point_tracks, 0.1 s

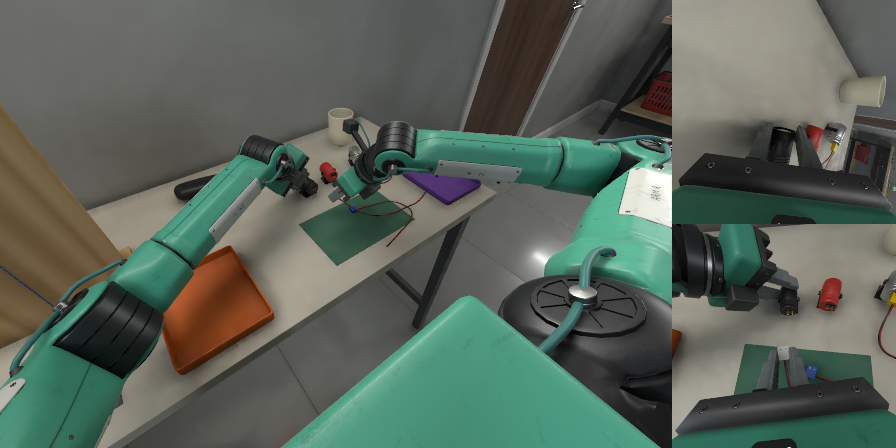R 3 -70 690, -49 30 82, 62 -54 57, 15. L -95 -118 781, 22 7 97, 56 -83 -7, 34. Camera 1304, 0 -71 -70
0: (365.7, 170.3, 0.592)
1: (331.5, 196.8, 0.680)
2: (340.9, 189.6, 0.700)
10: (281.3, 167.1, 0.664)
11: (304.8, 170.0, 0.779)
12: (293.8, 187.0, 0.783)

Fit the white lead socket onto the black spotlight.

0: (355.3, 168.5, 0.610)
1: (326.9, 191.2, 0.707)
2: (332.9, 187.5, 0.718)
10: (281.4, 167.3, 0.665)
11: (301.4, 175.4, 0.781)
12: (297.2, 181.8, 0.782)
